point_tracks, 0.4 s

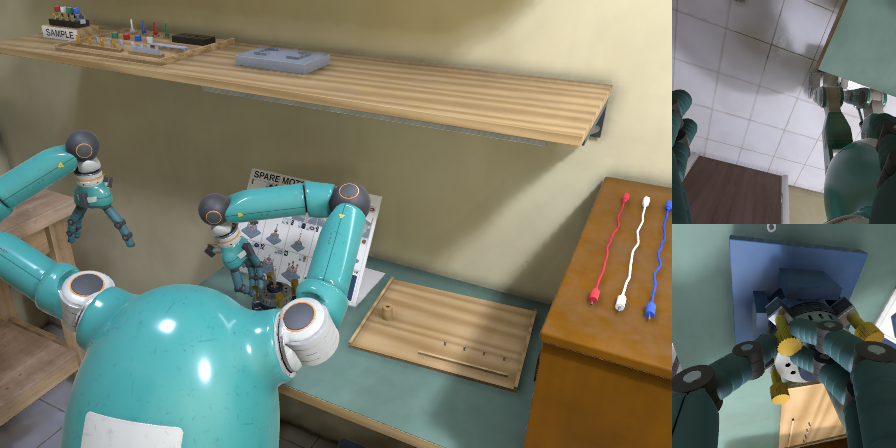R -200 154 1508, 30 79 53, 30 -60 74, 7, tips 0 -12 145, 12 12 147, -12 12 147. L -563 34 1496, 0 89 46, 98 10 -20, 126, tips 0 75 145, 12 -74 147, -12 -74 147. Camera 1815, 0 -89 -46
0: (233.5, 248.4, 1.444)
1: (250.2, 290.6, 1.498)
2: (254.6, 283.0, 1.518)
3: (0.000, -0.012, 0.145)
4: (0.012, 0.012, 0.147)
5: (-0.012, 0.012, 0.147)
10: (91.2, 191.6, 1.441)
11: (128.1, 240.4, 1.482)
12: (73.2, 234.0, 1.511)
13: (0.000, 0.075, 0.145)
14: (0.012, -0.074, 0.147)
15: (-0.012, -0.074, 0.147)

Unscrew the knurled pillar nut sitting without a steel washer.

0: (233.7, 248.2, 1.445)
1: (254.5, 288.3, 1.501)
2: (251.2, 284.9, 1.517)
3: (0.000, -0.003, 0.142)
4: (0.012, 0.002, 0.143)
5: (-0.012, 0.002, 0.142)
10: (91.1, 191.5, 1.441)
11: (128.0, 240.2, 1.482)
12: (73.1, 233.9, 1.511)
